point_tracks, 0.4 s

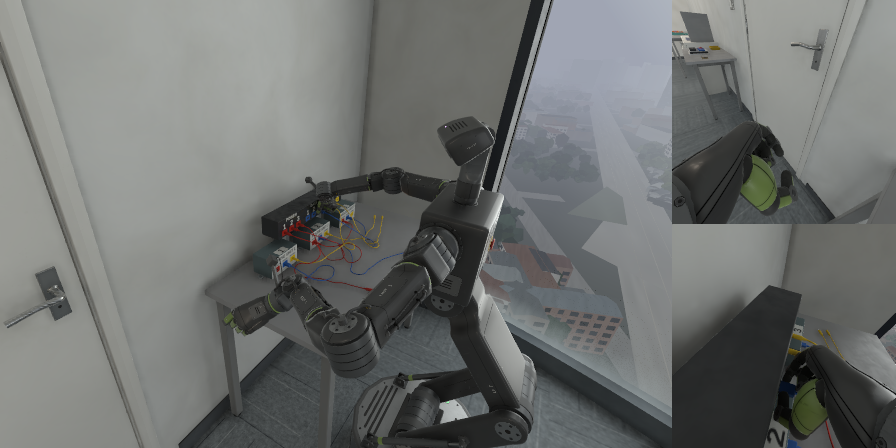R -72 -54 1665, -37 69 62, 58 -35 73, 5, tips 16 33 106, 18 60 109, 7 45 63, -11 43 56, -22 41 51. L -270 266 976, -44 43 78, 77 -26 58, 12, tips 17 -28 106, 18 -66 108, 7 -44 74, -10 -41 66, -21 -39 60. Base. Camera 1609, 5 -89 -46
0: (329.1, 193.4, 1.591)
1: (318.4, 212.7, 1.656)
2: (321.6, 211.0, 1.674)
3: (0.016, 0.033, 0.106)
4: (0.018, 0.060, 0.109)
5: (0.007, 0.045, 0.063)
6: (-0.011, 0.043, 0.056)
7: (-0.022, 0.041, 0.051)
10: (249.7, 306.9, 0.882)
11: (244.3, 314.9, 0.985)
12: (233.8, 319.5, 0.967)
13: (0.017, -0.028, 0.106)
14: (0.018, -0.066, 0.108)
15: (0.007, -0.044, 0.074)
16: (-0.010, -0.041, 0.066)
17: (-0.021, -0.039, 0.060)
base: (0.000, 0.000, 0.000)

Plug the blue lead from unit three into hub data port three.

0: (330.1, 193.9, 1.590)
1: (318.8, 213.6, 1.652)
2: (323.0, 211.2, 1.677)
3: (0.016, 0.025, 0.107)
4: (0.018, 0.068, 0.108)
5: (0.007, 0.044, 0.065)
6: (-0.011, 0.042, 0.057)
7: (-0.022, 0.041, 0.052)
10: (249.7, 306.8, 0.883)
11: (244.2, 314.8, 0.986)
12: (233.7, 319.5, 0.967)
16: (-0.010, -0.040, 0.065)
